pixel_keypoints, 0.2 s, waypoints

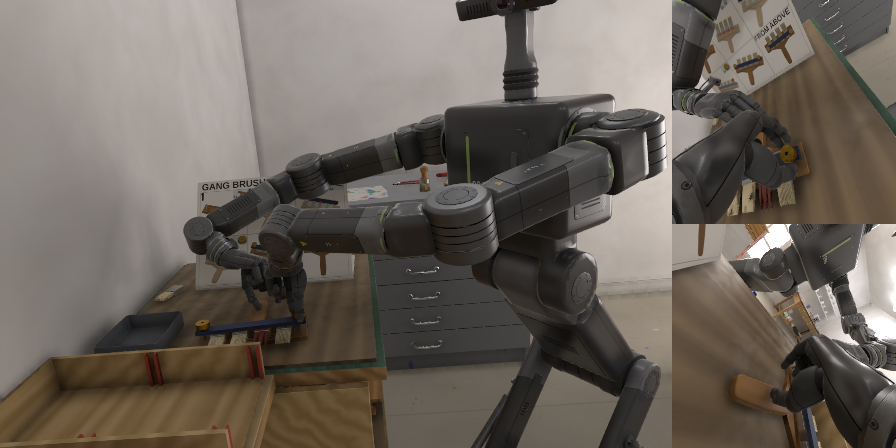R -153 172 1096, 32 93 -17, 90 -36 -25, 20, tips 15 23 124, 15 71 125, 6 43 74, -10 40 66, -21 39 60. L -77 174 993, 10 96 24, 22 22 -95, 33, tips 15 -23 124, 24 -71 125, 6 -71 125, -10 -40 65, -22 -39 59. Base. Camera 473, -10 -96 -25

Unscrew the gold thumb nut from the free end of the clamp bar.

R415541502421621503441611501t503489501i500500500m500499500r499500500l500500500 L455543501461635498462617505t501500500m500500500r500500501l500500500 B500500500
